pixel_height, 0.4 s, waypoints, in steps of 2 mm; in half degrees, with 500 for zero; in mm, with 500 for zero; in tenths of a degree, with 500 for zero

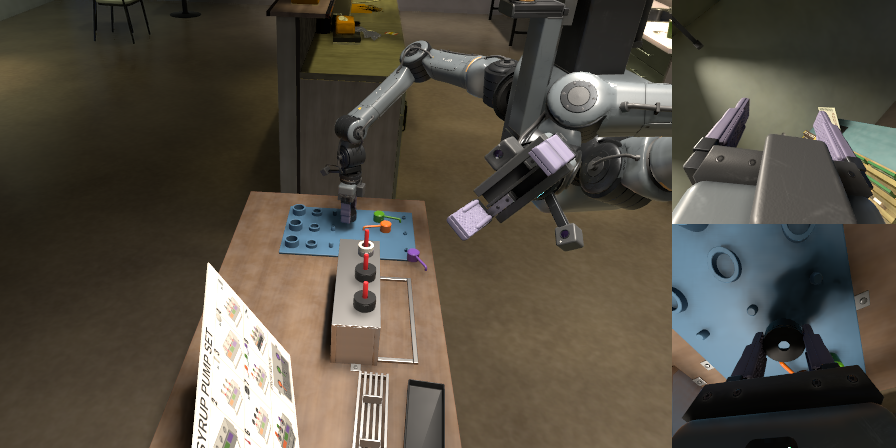R 67 916 1530, 0 100 0, 31 0 95, 51. L 168 258 476, -52 -22 -82, -58 80 16, 94. Base. Camera 1748, 2 53 85, 100 -3 0

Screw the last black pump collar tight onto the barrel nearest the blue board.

R350211433500448499495 L500193745 B500500500
